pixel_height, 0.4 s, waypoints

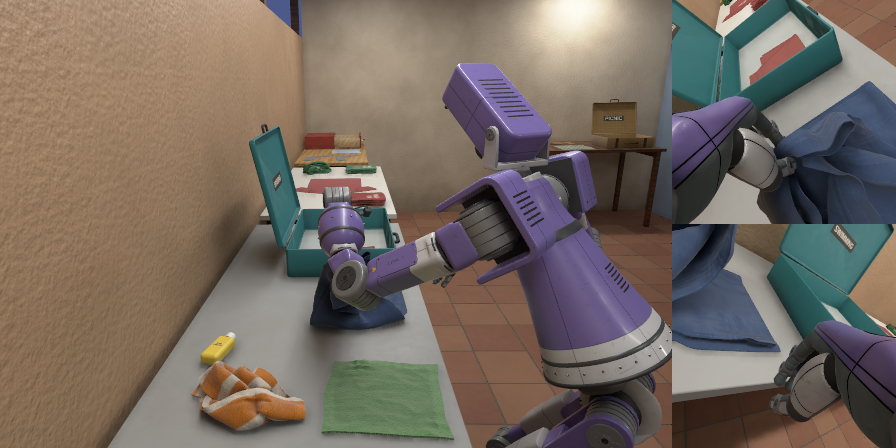R 315 609 1417, -13 98 12, -74 -18 65, 12, tips 15 34 124, 21 60 125, 4 61 125, -12 61 122. L 4 501 1344, 0 100 -9, 8 -9 -99, 0, tips 21 -47 120, 21 -63 126, 3 -55 124, -13 -54 122. Base. Camera 683, -1 28 96, 100 2 0

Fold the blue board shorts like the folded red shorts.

R439281074500500500501t500500500i500500500m500500500r500500500 L340258182t500470481i498528487m502510495r500500500 B500500500
